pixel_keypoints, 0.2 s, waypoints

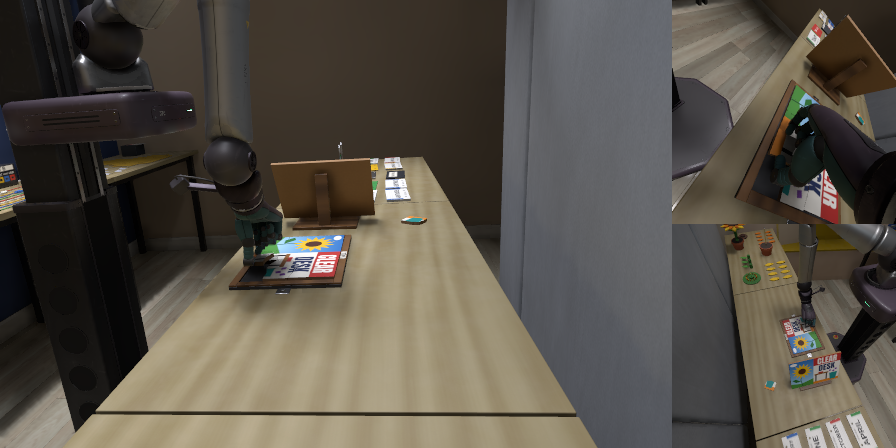R -152 71 874, 7 96 27, 10 -27 96, 22, tips 16 20 107, 17 71 108, 6 45 62, -10 43 56, -22 41 51. Base. Camera 319, -7 -96 -27

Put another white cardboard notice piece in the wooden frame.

R414467501418562511422555494t500508498i501491497m500500500r500500500l501500501 B500500500
